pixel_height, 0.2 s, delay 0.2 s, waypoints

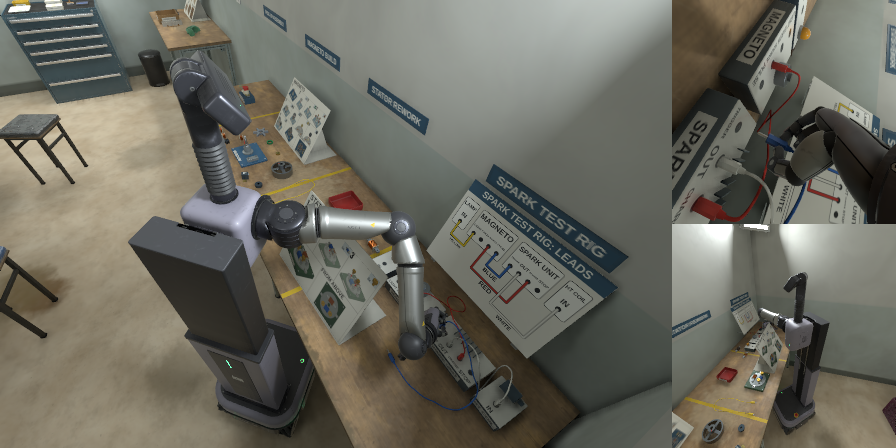R 350 880 425, 82 57 4, 1 -8 100, 2, tips 15 27 90, 15 47 91, 6 38 53, -8 36 47. Base. Camera 986, 2 73 68, 100 -3 0

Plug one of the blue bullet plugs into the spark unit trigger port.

R446322107491493481498t501506498i501494497m500500500r500500500 B500500500
